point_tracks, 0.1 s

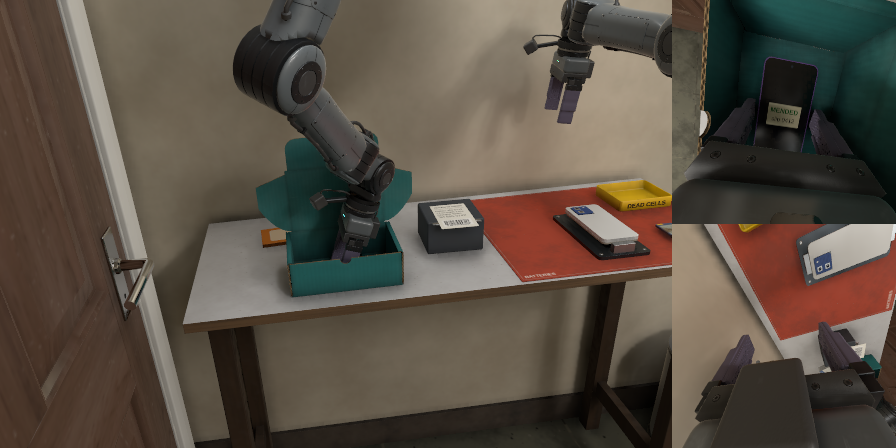R 499 -254 1211, -4 88 48, -8 48 -88, 94. L 11 84 1095, -27 88 38, -10 -42 90, 78. Base. Camera 565, -7 -90 -43
0: (570.8, 55.0, 1.153)
1: (550.4, 102.7, 1.261)
2: (564.8, 117.6, 1.161)
10: (357.3, 211.6, 1.049)
11: (337.8, 253.0, 1.139)
12: (343.2, 276.6, 1.051)
base: (0.000, 0.000, 0.000)

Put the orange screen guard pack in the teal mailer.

10: (356.7, 202.4, 1.041)
11: (337.0, 244.0, 1.134)
12: (342.7, 268.8, 1.040)
